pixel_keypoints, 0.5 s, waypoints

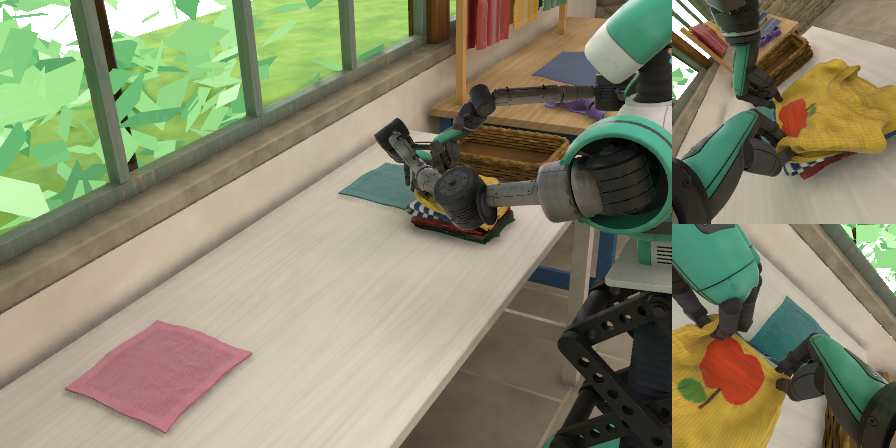R 288 -132 1961, 14 90 41, -83 -12 55, 2, tips 11 36 125, 21 52 126, 3 54 127, -13 48 122, -28 49 110. L 213 -82 1867, 11 86 50, -51 48 -71, 0, tips 18 -44 121, 20 -60 125, 4 -57 125, -12 -53 122, -28 -54 110. Base. Camera 880, -7 -89 -45

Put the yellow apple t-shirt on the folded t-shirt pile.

R605359501611426502606424500t508533485i498481491m502489494r500499500l500500500 L582385501583454501586448501t501481491i500517493m500508496r500499500l500500500 B500500500
